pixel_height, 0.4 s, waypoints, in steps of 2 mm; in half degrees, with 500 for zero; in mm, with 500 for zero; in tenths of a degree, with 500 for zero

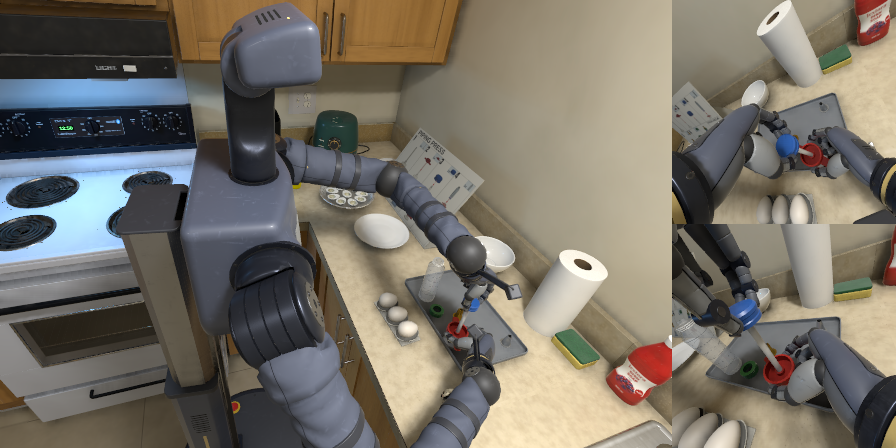R 386 759 565, -29 56 78, 94 0 35, 31, tips 16 15 124, 16 77 125, 6 45 63, -10 43 56, -22 42 51. L 383 642 567, 0 100 0, -78 0 -62, 32, tips 16 -24 124, 23 -71 125, 7 -72 125, -10 -41 63, -21 -39 57. Base. Camera 1719, 5 61 79, 100 -9 0

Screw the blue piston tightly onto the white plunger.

R458332479500500500485t500522496i501478495r500500500l501499501 L471301538500562500485t501483495i499509498m499512497r500500496l500499497 B500500500
